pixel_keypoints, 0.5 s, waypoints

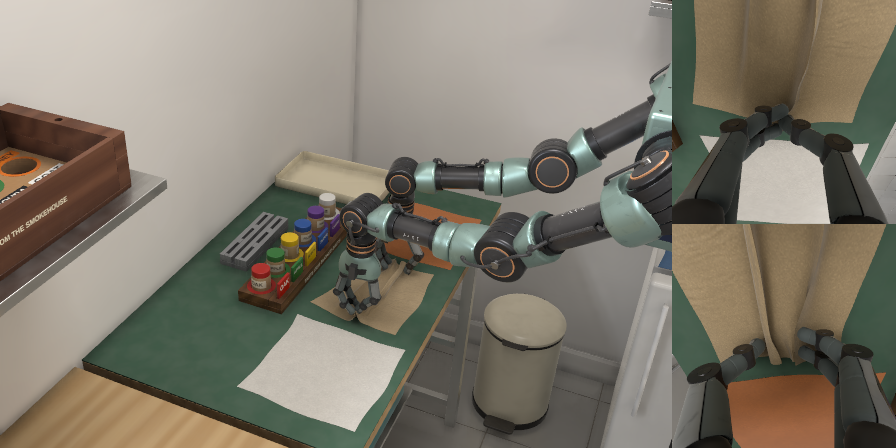R 140 95 1877, -3 84 54, -88 -27 39, 36, tips 0 -30 145, 12 23 146, -12 23 146. L 47 178 1718, -3 84 54, 90 26 -36, 0, tips 0 3 142, 12 -3 147, -12 -9 143. Base. Camera 1106, 2 -84 -54

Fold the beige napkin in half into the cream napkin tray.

R562494500566562502551555498t500508500i500491500m500491500 L523554500t500487492i500517491m500505497 B500500500
